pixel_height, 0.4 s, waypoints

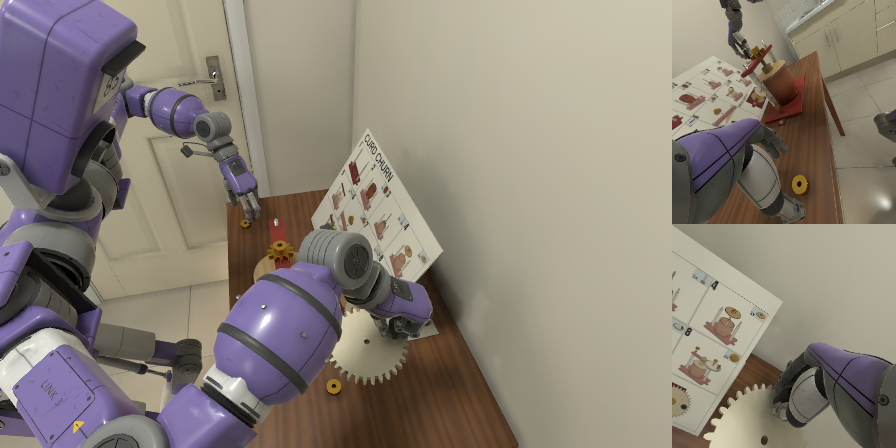R 95 553 357, -3 100 0, 99 3 14, 12, tips 15 32 124, 24 58 125, 7 60 125, -10 43 56. L -244 677 794, 0 100 0, -67 0 74, 70, tips 15 -4 124, 23 -89 125, 6 -89 125, -10 -40 66. Base. Camera 740, 0 68 74, 100 0 0

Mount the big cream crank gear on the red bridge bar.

R340274263501532501488t501520493i499493497m499491496r500500500 L242209063500500500501t500500500i500500500r500500500 B500500500
